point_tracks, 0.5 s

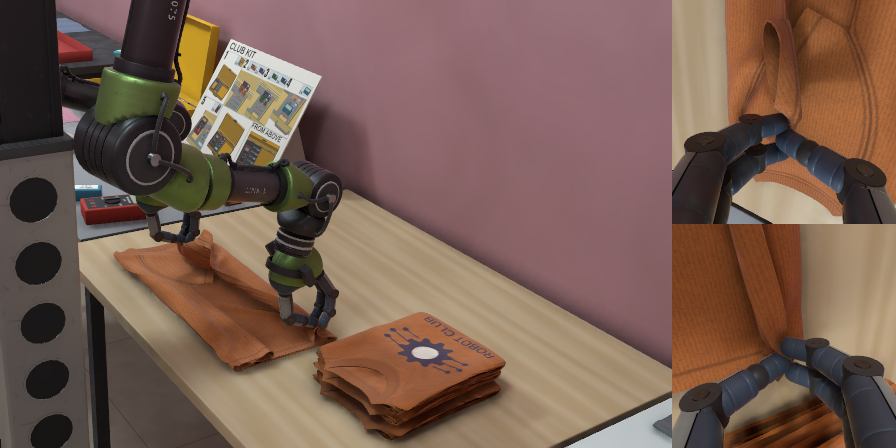R -35 157 1484, 26 78 58, 77 -53 36, 0, tips 0 -5 142, 12 6 144, -12 7 145. L -287 28 1699, 27 77 58, -77 53 -36, 0, tips 0 2 140, 12 -5 144, -12 -1 142. Base. Camera 770, 6 -92 -39
0: (292.7, 264.0, 1.415)
1: (309.0, 322.6, 1.480)
2: (318.6, 315.7, 1.487)
3: (0.000, -0.005, 0.142)
4: (0.012, 0.006, 0.144)
5: (-0.012, 0.007, 0.145)
10: (157.2, 187.2, 1.630)
11: (177.2, 240.9, 1.696)
12: (186.0, 235.2, 1.703)
13: (0.000, 0.002, 0.140)
14: (0.012, -0.005, 0.144)
15: (-0.012, -0.001, 0.142)
base: (0.000, 0.000, 0.000)

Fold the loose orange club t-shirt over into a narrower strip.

0: (295.0, 266.4, 1.417)
1: (309.0, 325.8, 1.481)
2: (318.7, 319.2, 1.489)
3: (0.000, 0.018, 0.128)
4: (0.012, -0.014, 0.133)
5: (-0.012, -0.012, 0.134)
10: (152.8, 193.4, 1.630)
11: (170.0, 248.2, 1.695)
12: (179.1, 242.8, 1.702)
13: (0.000, -0.017, 0.128)
14: (0.012, 0.014, 0.134)
15: (-0.012, 0.012, 0.135)
